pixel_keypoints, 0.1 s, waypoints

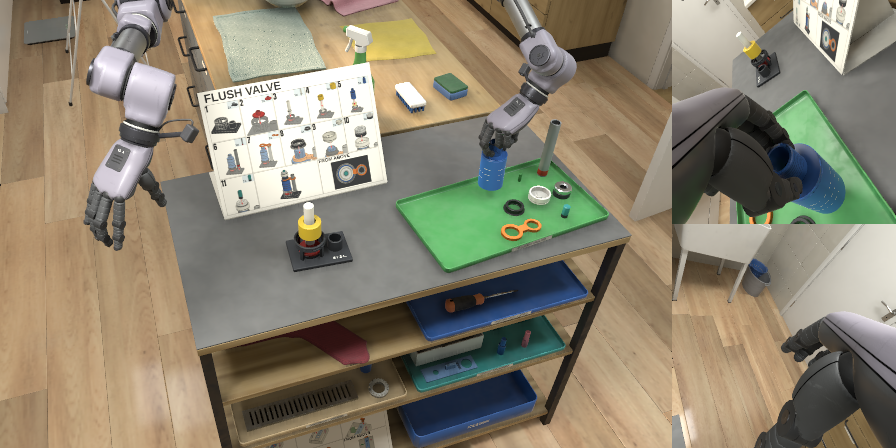R -337 -6 1115, 0 73 69, -52 59 -62, 96, tips 15 -12 123, 26 105 124, 5 106 125, -16 106 122, -40 102 103. L 376 -179 1532, 1 73 69, 91 -29 29, 23, tips 14 -29 123, 22 -69 125, 5 -67 124, -11 -40 59, -27 -37 54. Base. Camera 1916, 0 -73 -68

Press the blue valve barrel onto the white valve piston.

R286411500325465500278525500i500500500r500500500 L641308463638373464628377466t504471488i499518494m500513494r500499498l500500500 B500500500
